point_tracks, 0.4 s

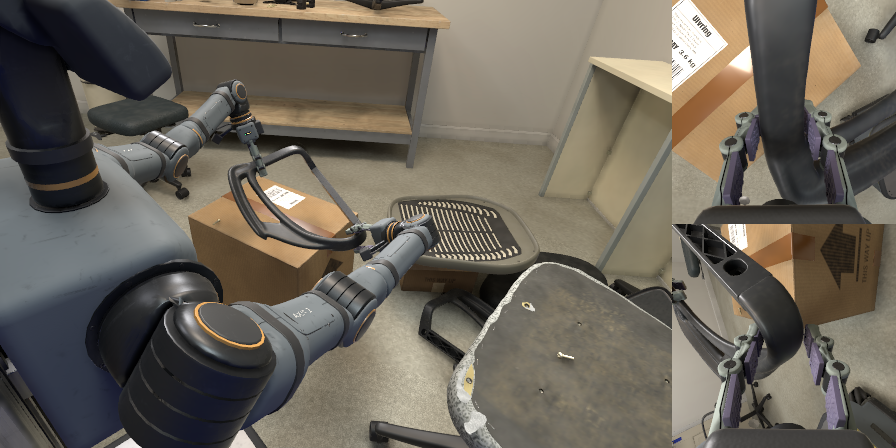R 55 42 1037, -56 10 82, 41 90 17, 42. L -226 -166 1202, 27 85 46, 32 37 -87, 36. Camera 1166, 5 -82 -57
0: (386.9, 235.6, 0.939)
1: (351.2, 228.4, 1.032)
2: (360.7, 249.6, 1.043)
10: (245.2, 130.1, 1.147)
11: (261.6, 170.4, 1.178)
12: (258.6, 165.8, 1.227)

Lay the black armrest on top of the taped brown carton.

0: (384.7, 250.7, 0.963)
1: (350.6, 242.7, 1.057)
2: (358.0, 260.6, 1.066)
10: (247.0, 144.7, 1.172)
11: (262.7, 183.3, 1.208)
12: (260.2, 179.0, 1.248)
